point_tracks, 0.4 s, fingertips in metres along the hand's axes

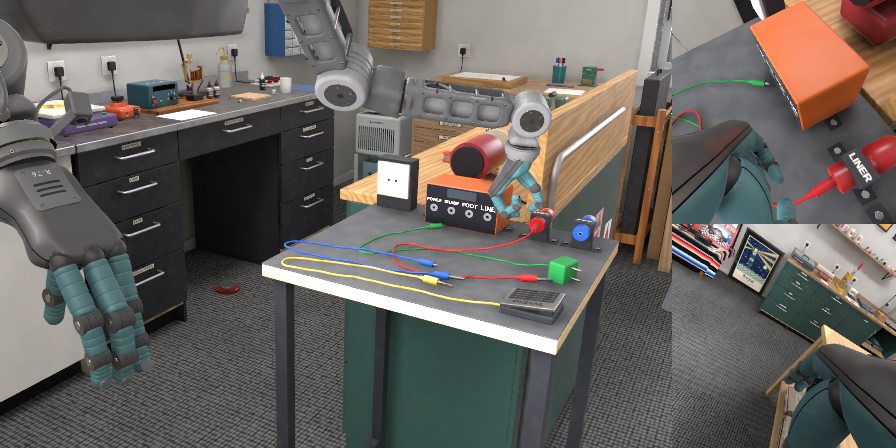R -193 87 540, -1 94 33, 75 23 -62, 96, tips 15 -12 123, 21 106 124, 4 106 125, -13 107 122. L 386 -15 1385, 49 85 19, 75 -30 -59, 9, tips 18 -30 106, 18 -64 108, 7 -44 74, -10 -40 66. Base. Camera 508, 1 -94 -33
0: (73.4, 186.9, 0.501)
1: (53.5, 310.5, 0.576)
2: (132.2, 358.4, 0.504)
3 thumb: (0.015, -0.012, 0.123)
4 index: (0.021, 0.106, 0.124)
5 middle: (0.004, 0.106, 0.125)
6 ring: (-0.013, 0.107, 0.122)
10: (498.9, 164.4, 1.362)
11: (531.7, 213.5, 1.377)
12: (518.8, 217.8, 1.394)
13 thumb: (0.018, -0.030, 0.106)
14 index: (0.018, -0.064, 0.108)
15 middle: (0.007, -0.044, 0.074)
16 ring: (-0.010, -0.040, 0.066)
base: (0.000, 0.000, 0.000)

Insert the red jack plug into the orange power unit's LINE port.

0: (73.4, 186.8, 0.500)
1: (53.5, 310.5, 0.576)
2: (132.3, 358.3, 0.504)
10: (499.1, 164.5, 1.328)
11: (528.9, 218.6, 1.335)
12: (514.1, 220.9, 1.363)
13 thumb: (0.017, -0.025, 0.106)
14 index: (0.017, -0.068, 0.108)
